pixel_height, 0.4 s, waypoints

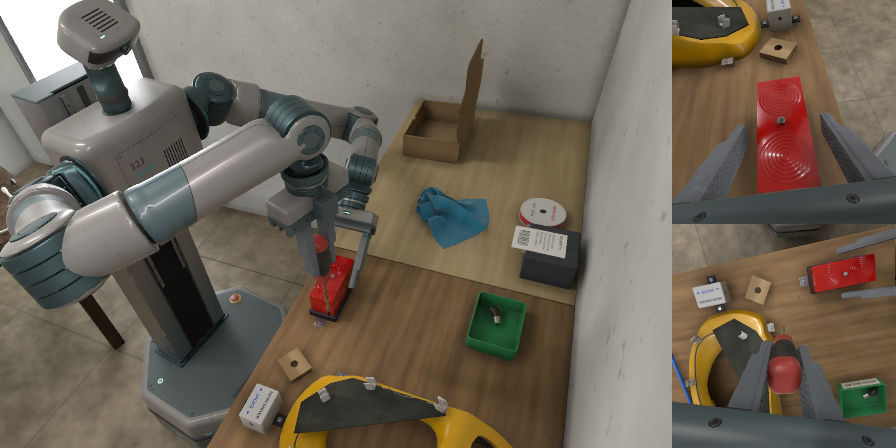R -79 577 539, 0 100 0, 69 0 73, 29. L -80 817 709, -30 64 -70, -92 0 40, 85. Base. Camera 875, -6 67 74, 100 9 0

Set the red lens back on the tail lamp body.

R321230291500474500490 L345232124483500507500 B500500500
